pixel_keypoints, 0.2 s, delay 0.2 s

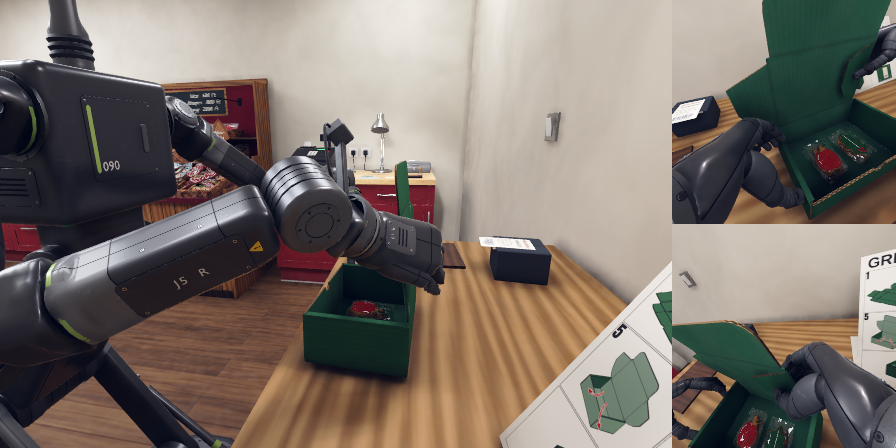R 97 51 489, 10 40 91, 99 6 -14, 3, tips 16 37 121, 24 54 124, 5 56 124, -12 63 120, -28 87 110. L 75 77 708, -8 95 -30, -93 3 37, 74, tips 15 -2 124, 20 -92 125, 4 -91 125, -12 -91 121, -27 -92 108. Base. Camera 1189, -2 -97 -25

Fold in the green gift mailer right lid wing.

R575506512561553509574554510t500524490i496483493m500490497r500498500l500501500 L539486502515566502552570513t506496501i494516500m500499501r500500500l500498500 B500500500
